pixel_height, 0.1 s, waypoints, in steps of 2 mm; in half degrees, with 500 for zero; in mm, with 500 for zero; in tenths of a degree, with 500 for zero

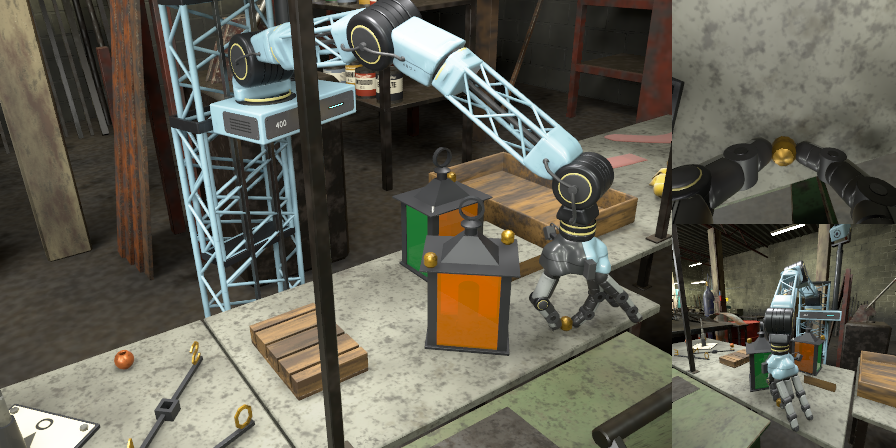R 393 680 978, 0 100 0, 99 0 12, 18, tips 0 -22 176, 30 113 167, 0 19 178, -30 118 163. Base. Camera 1486, -3 42 90, 100 6 0

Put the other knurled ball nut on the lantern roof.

R566316404500500500485t500510497i500497502m500486495r500492506 B501500500
